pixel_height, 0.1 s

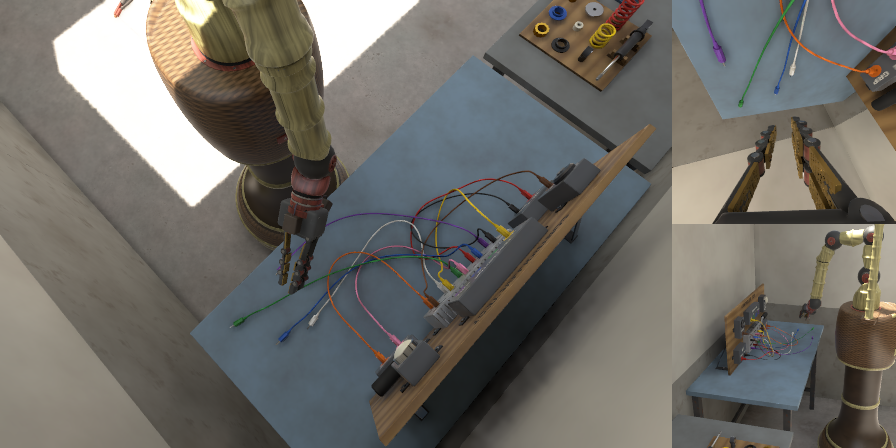R -133 873 120, -23 58 -78, 86 -25 -45, 24. Base. Camera 1046, -4 96 27, 100 4 0

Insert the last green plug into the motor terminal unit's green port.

R268290150502518496500 B500500500
